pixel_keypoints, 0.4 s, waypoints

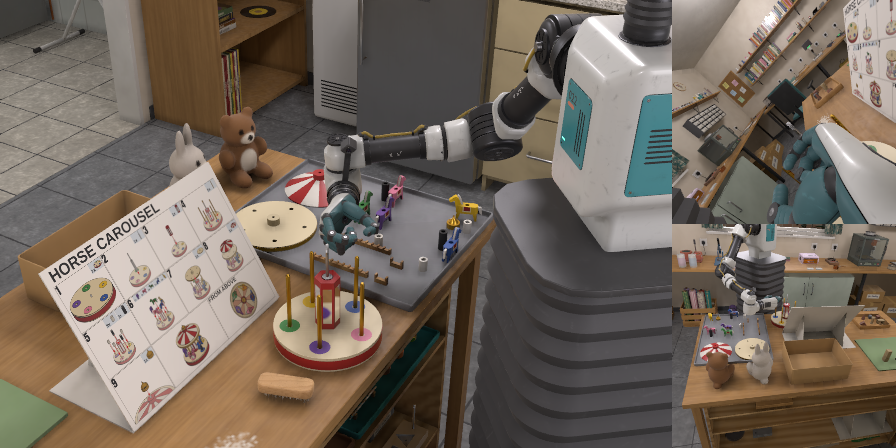R 50 28 1597, 60 50 -62, -79 28 -54, 9, tips 18 30 107, 18 64 108, 6 43 74, -10 40 66, -21 39 59. Base. Camera 1860, 0 -84 -54

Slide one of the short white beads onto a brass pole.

R487472501535518504521526501t500500500i499501502m500500499r500500500l500500500 B500500500
